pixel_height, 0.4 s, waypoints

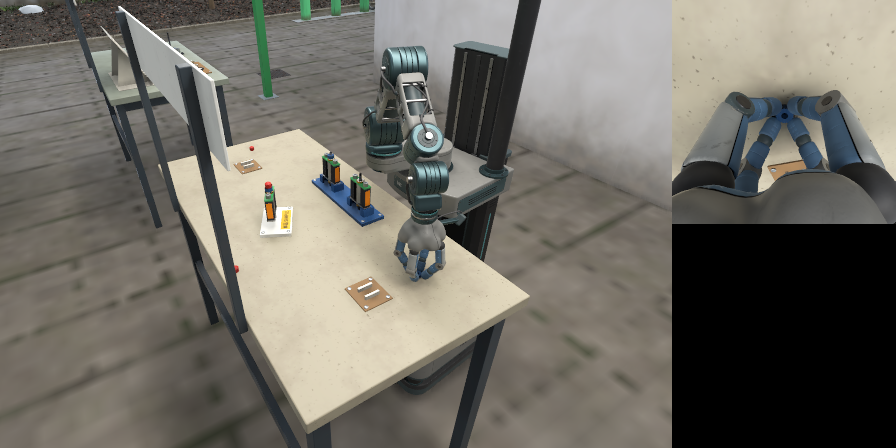R 186 713 797, 0 100 0, -49 0 -87, 18, tips 0 -17 159, 19 0 158, 0 20 159, -19 0 158. Base. Camera 732, -1 58 81, 100 2 0

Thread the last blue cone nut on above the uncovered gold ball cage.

R417268024500500500484t500504497i494500497m500493496r506500497 B500500500
